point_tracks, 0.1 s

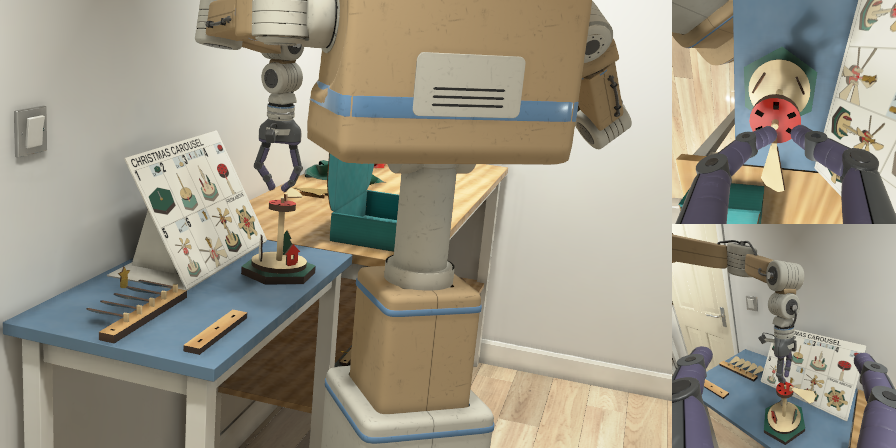R 161 -316 1994, -98 5 -18, -19 -25 95, 126, tips 0 -74 146, 0 74 147. L -127 -87 2012, -5 95 30, -98 -11 15, 12, tips 0 15 146, 0 -14 147. Base. Camera 1467, 7 -96 -27
0: (461.8, 76.5, 2.015)
1: (418.1, 81.2, 1.925)
2: (400.4, 74.3, 2.063)
3: (0.000, -0.074, 0.146)
4: (0.000, 0.074, 0.147)
10: (279.2, 129.8, 1.976)
11: (270.1, 182.8, 2.015)
12: (284.4, 184.3, 2.010)
13: (0.000, 0.015, 0.146)
14: (0.000, -0.014, 0.147)
base: (0.000, 0.000, 0.000)

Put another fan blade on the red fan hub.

0: (461.3, 76.1, 2.014)
1: (417.5, 81.0, 1.924)
2: (399.9, 74.0, 2.062)
10: (264.7, 137.0, 1.938)
11: (255.3, 191.3, 1.974)
12: (270.3, 192.2, 1.973)
13: (0.000, 0.014, 0.146)
base: (0.000, 0.000, -0.001)
